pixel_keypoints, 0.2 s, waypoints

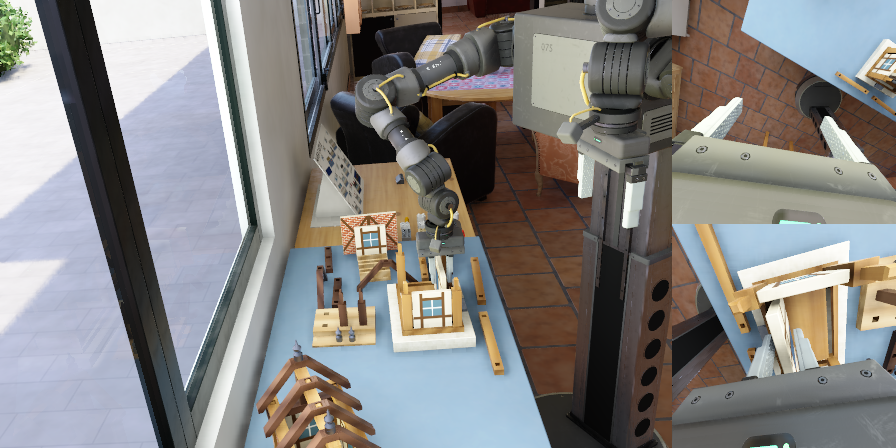R 261 132 1628, 10 90 43, -99 9 5, 28. L 416 -31 1009, 10 90 43, -21 -40 89, 110. Base. Camera 978, -10 -90 -42

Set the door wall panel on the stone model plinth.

R602513499607577501599578500 L774356500745445500794492500 B500500501
